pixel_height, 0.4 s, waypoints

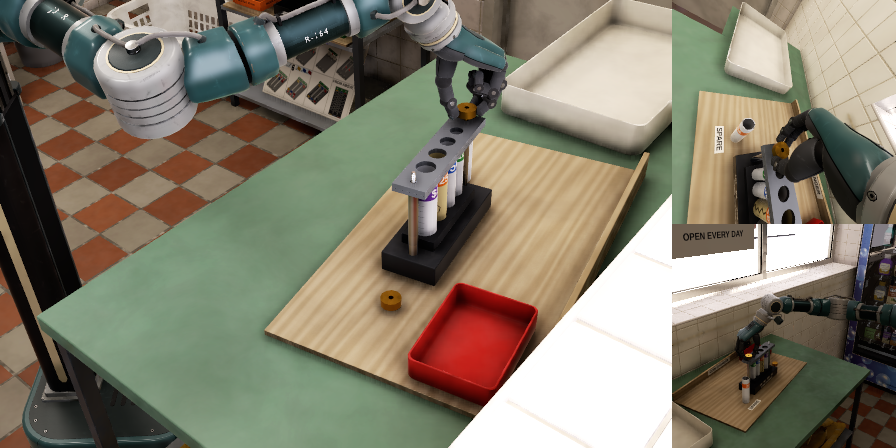R 148 569 979, -2 100 -1, 92 2 40, 21, tips 17 29 124, 23 65 125, 7 65 125, -10 41 58, -21 40 53. Base. Camera 748, -3 61 79, 100 5 0

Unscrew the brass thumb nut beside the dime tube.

R466106180502434500501t500499500i500501500m500501500r500500501l500500501 B500500500
